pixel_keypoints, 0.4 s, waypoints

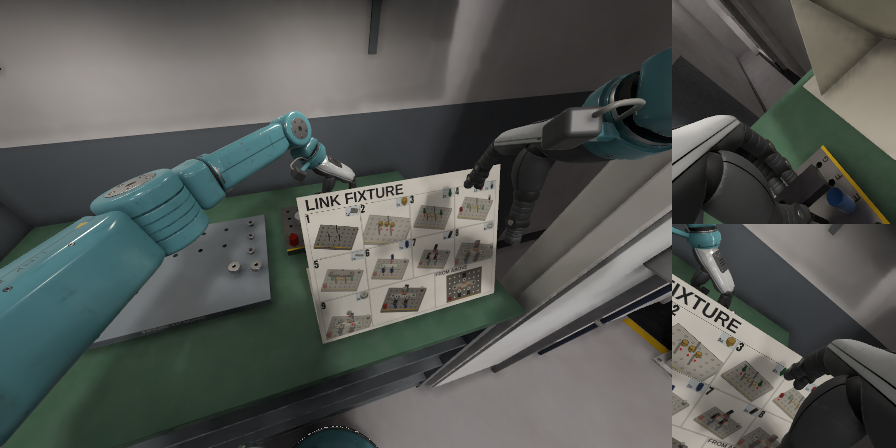R 217 -27 314, 0 72 69, 3 -69 72, 96, tips 15 -12 123, 21 106 124, 4 106 125. L 10 -57 605, 0 73 69, -96 18 -19, 19, tips 15 -29 124, 21 -62 125, 4 -63 126. Base. Camera 496, 0 -72 -69

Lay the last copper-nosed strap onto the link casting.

R708335500 L504408507499470509507467505t501483495i500510497m500505498 B500500500
